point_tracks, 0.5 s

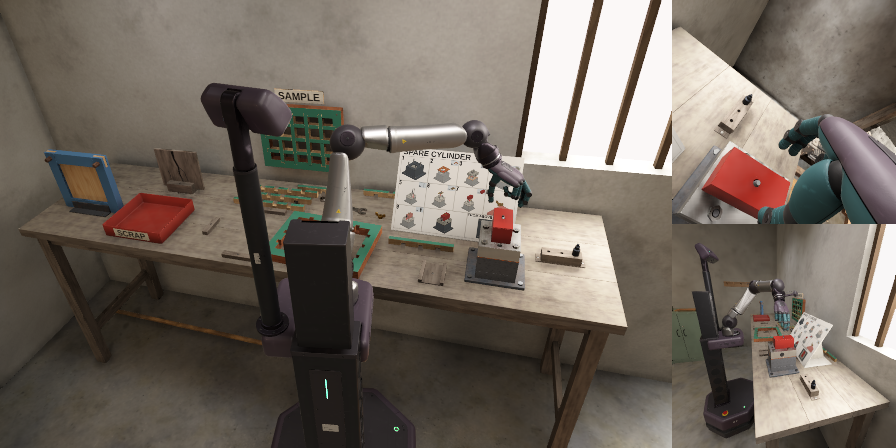R 504 -70 1465, 4 83 55, 96 12 -27, 67, tips 15 6 124, 23 88 125, 6 88 125, -10 40 66, -21 39 60. Base. Camera 1055, -5 -82 -57
0: (511.2, 162.7, 1.399)
1: (489.7, 197.6, 1.477)
2: (520.6, 200.9, 1.453)
3: (0.015, 0.006, 0.124)
4: (0.023, 0.088, 0.125)
5: (0.006, 0.088, 0.125)
6: (-0.010, 0.040, 0.066)
7: (-0.021, 0.039, 0.060)
base: (0.000, 0.000, 0.000)

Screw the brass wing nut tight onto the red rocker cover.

0: (510.3, 162.1, 1.400)
1: (489.0, 197.1, 1.478)
2: (519.9, 200.3, 1.454)
3: (0.015, 0.005, 0.124)
5: (0.006, 0.089, 0.125)
base: (-0.012, -0.010, 0.000)
